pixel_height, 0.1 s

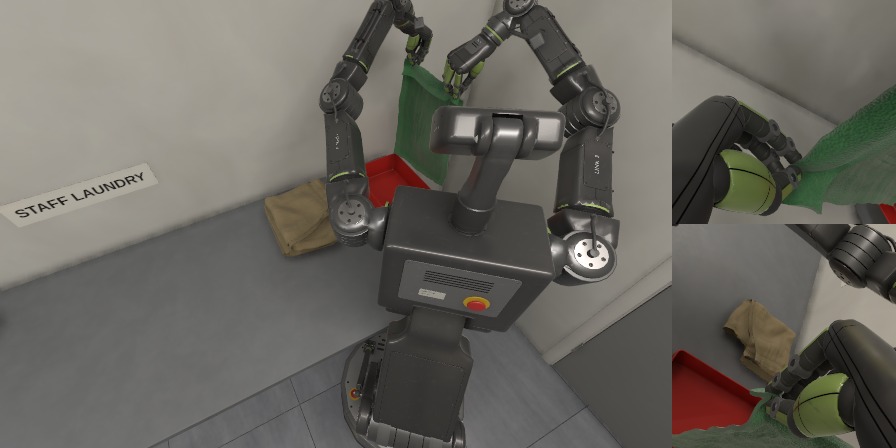R 305 471 840, -7 99 14, -92 -1 -39, 0, tips 16 38 125, 22 51 126, 4 51 126, -13 47 122, -27 48 109. L 217 468 1029, -6 99 16, -89 1 -45, 0, tips 19 -44 122, 24 -59 126, 4 -53 124, -13 -49 122, -28 -51 109. Base. Camera 973, -3 77 64, 100 4 0

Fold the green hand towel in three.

R455092502500500500500t504535482i497479490m501490495r500500500 L412060505500500500500t499477488i495519491m500507496r500500500l500500500 B499500500
